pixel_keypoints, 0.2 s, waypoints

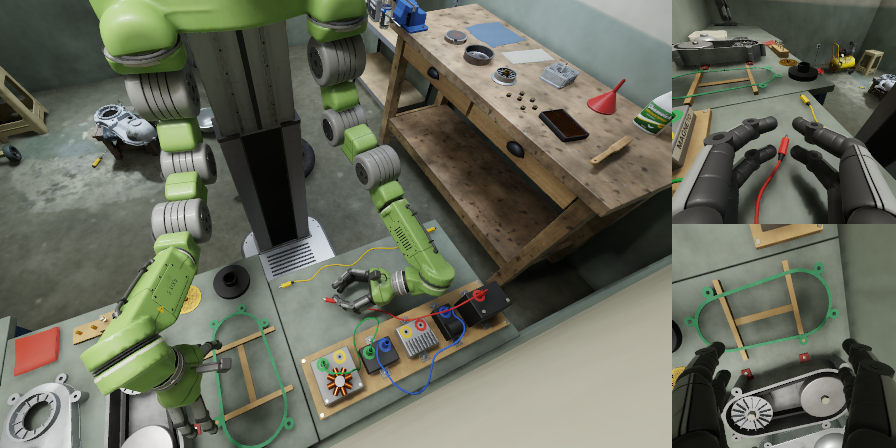R -255 316 585, 4 60 80, 17 79 -59, 126, tips 18 -74 147, 18 74 147, -18 74 147, -18 -74 147. L 9 188 804, -92 24 30, -4 -83 55, 15, tips 18 16 145, 18 -15 145, -18 -16 145, -18 16 145. Base. Camera 830, 3 -56 -83

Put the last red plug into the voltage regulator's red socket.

R341722501372682500366806501 L542599513500601511501614519t500492497i500512496m500511496r500489496 B500500500
